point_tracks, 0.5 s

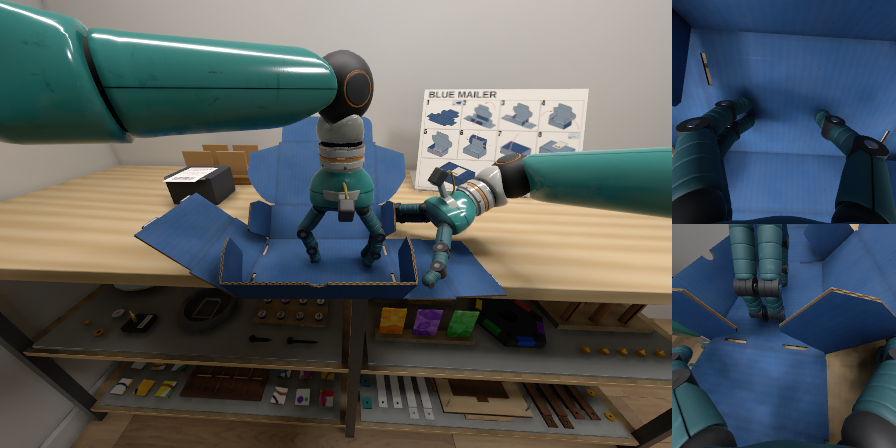R 95 37 393, -86 50 7, -20 -46 87, 126, tips 0 -101 126, 12 103 128, -12 102 129. L 9 50 372, 1 87 50, -100 1 0, 68, tips 0 43 146, 12 -42 147, -12 -42 147. Base. Head 0 30. Camera 247, 0 -87 -49
0: (450.4, 209.6, 0.385)
1: (409.1, 270.8, 0.330)
2: (374.5, 224.8, 0.457)
3: (0.000, -0.101, 0.126)
4: (0.012, 0.103, 0.128)
5: (-0.012, 0.102, 0.129)
10: (340.5, 184.4, 0.312)
11: (313.9, 253.5, 0.372)
12: (366.7, 253.1, 0.372)
13: (0.000, 0.043, 0.146)
14: (0.012, -0.042, 0.147)
15: (-0.012, -0.042, 0.147)
base: (0.000, 0.000, 0.000)
head: (-0.002, 0.519)

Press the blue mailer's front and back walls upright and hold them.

0: (456.6, 224.0, 0.341)
1: (398.1, 289.4, 0.297)
2: (374.3, 233.5, 0.426)
3: (0.000, -0.102, 0.126)
4: (0.012, 0.102, 0.129)
5: (-0.012, 0.102, 0.128)
10: (339.1, 191.7, 0.318)
11: (319.0, 259.0, 0.378)
12: (361.9, 258.1, 0.377)
13: (0.000, 0.034, 0.145)
14: (0.012, -0.035, 0.146)
15: (-0.012, -0.034, 0.146)
